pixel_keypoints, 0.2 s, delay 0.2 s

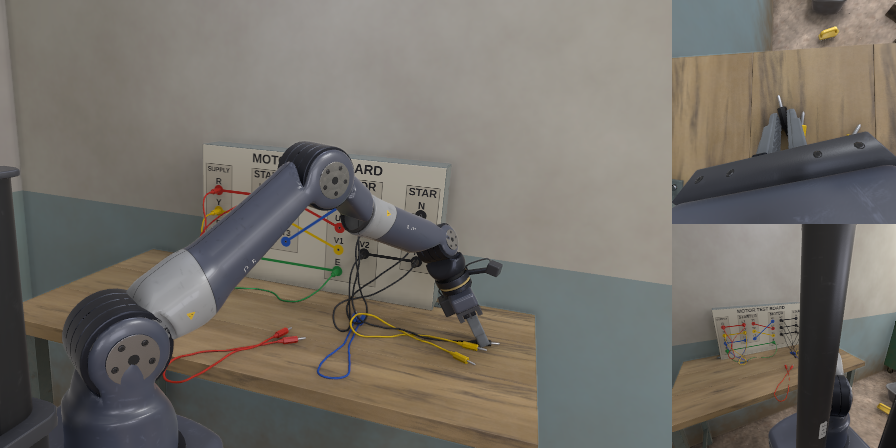R 297 232 1103, 45 87 19, -6 24 -97, 12. Base. Camera 503, 5 -97 -25

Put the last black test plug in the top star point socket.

R619567473643639472645645482 B500500500
